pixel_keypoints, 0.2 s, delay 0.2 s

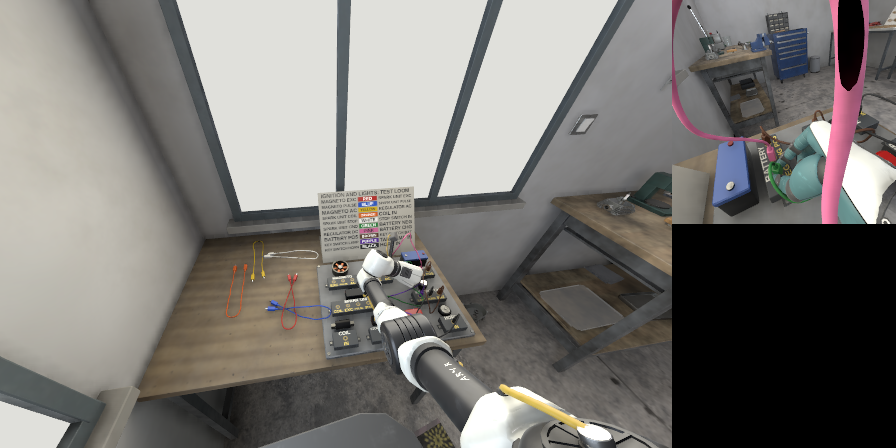R 298 182 872, 36 20 91, 87 30 -40, 2, tips 14 32 125, 16 54 126, 7 45 63, -10 42 56, -22 42 51. Base. Camera 740, 1 -78 -62

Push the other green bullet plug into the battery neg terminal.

R576569496574567496577569502t503512496i502488495m500500500r500500501l500500500 B500500500
